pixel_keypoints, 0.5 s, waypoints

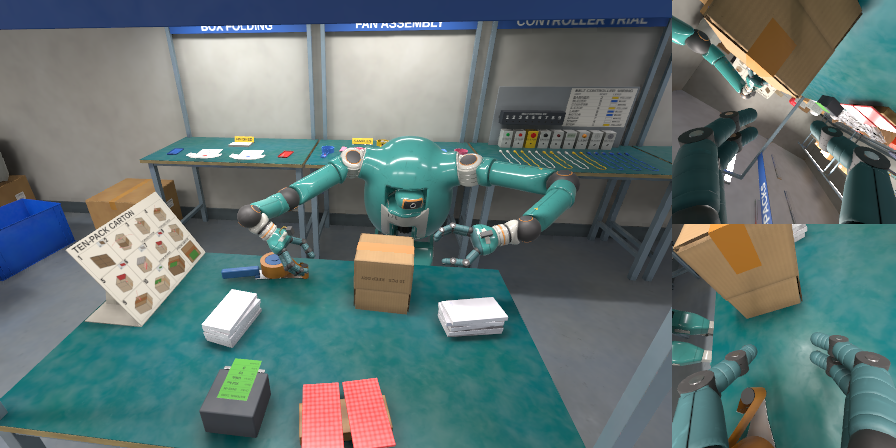R -95 125 1137, 74 64 24, -30 62 -73, 59, tips 0 -39 146, 12 37 147, -12 37 147. L 308 71 1007, -96 24 11, 17 88 -45, 58, tips 0 38 145, 12 -37 147, -12 -37 147. Base. Camera 765, -1 -89 -46

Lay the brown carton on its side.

R455524539494531492482564505t500500500i500500500m500500500 L624561607589578590590536562t500500500i500500500m500500500 B500500500
